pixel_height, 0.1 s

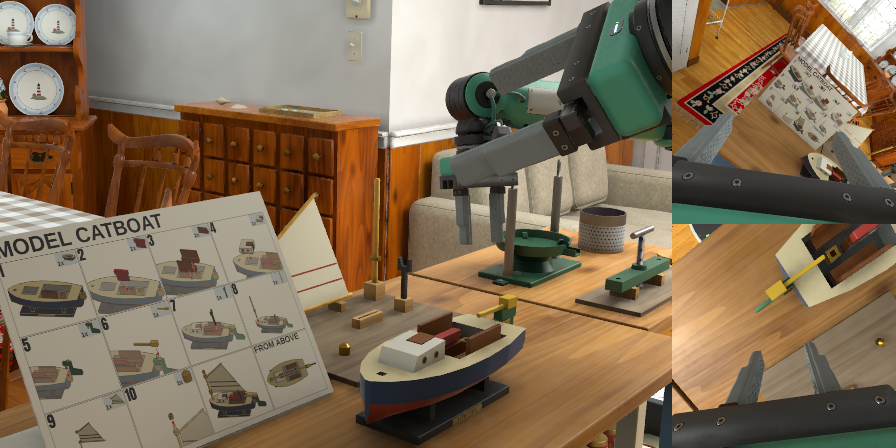R 225 339 1400, 7 98 -20, -90 -3 -43, 45. L 111 77 669, -75 43 51, 33 -42 84, 110. Camera 527, 0 23 97, 100 -2 0

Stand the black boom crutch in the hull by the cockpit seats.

R471226196499519499500 L491117450
